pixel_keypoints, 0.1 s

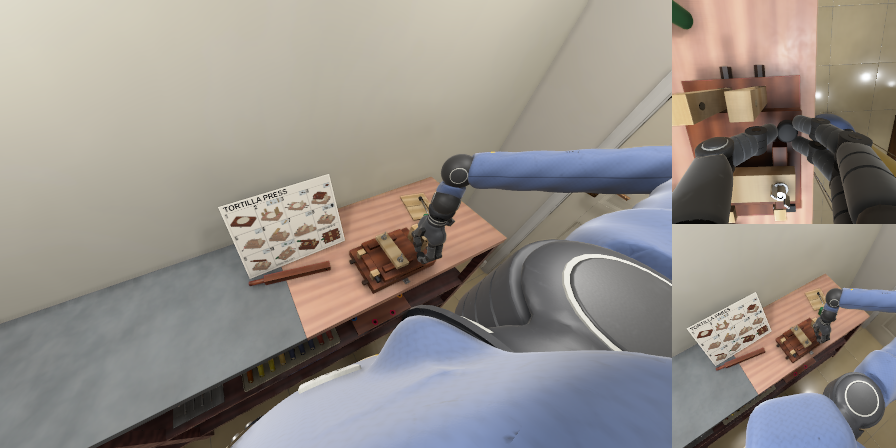R 327 108 858, 1 66 75, 33 71 -63, 18, tips 0 -20 177, 15 20 178, -15 22 178. Base. Head -30 49. Camera 1702, -1 -66 -75

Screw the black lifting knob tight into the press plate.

R592511499578535500588547498t500497500i500503500m500503500 B500500500
